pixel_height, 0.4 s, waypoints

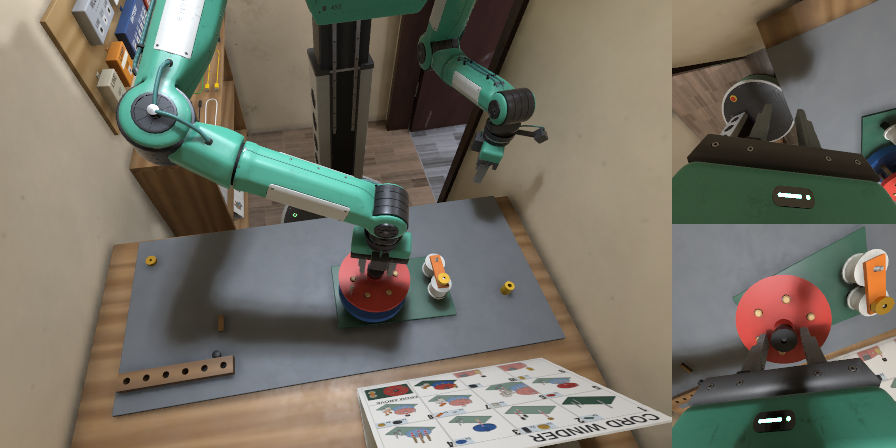R 88 705 358, 0 100 0, 99 0 -14, 47. L 376 719 644, 0 100 0, -37 0 -93, 35. Base. Camera 851, 0 83 56, 100 0 0

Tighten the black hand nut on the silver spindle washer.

R375267146500404500500 B500500500
